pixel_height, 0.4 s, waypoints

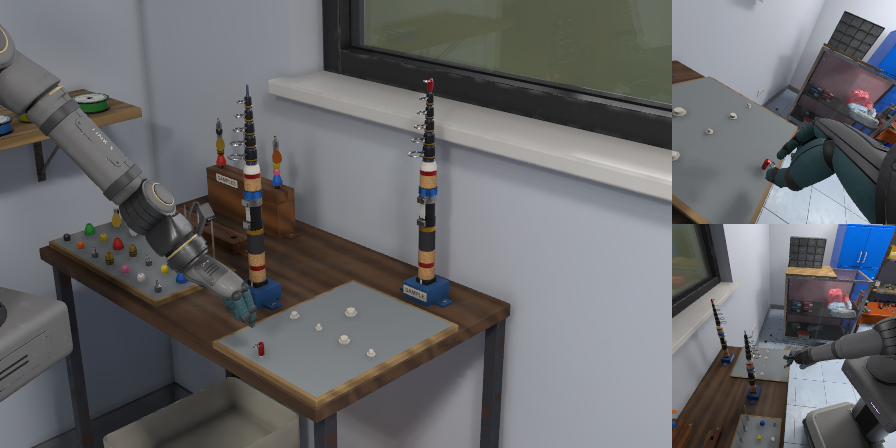R -149 671 1267, 26 93 26, 70 1 -72, 8, tips 13 25 105, 13 54 105, 5 37 62. Base. Camera 748, -1 38 92, 100 2 0

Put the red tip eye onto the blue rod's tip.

R257329057500501499499t500501500i500500500m500500500 B500500500
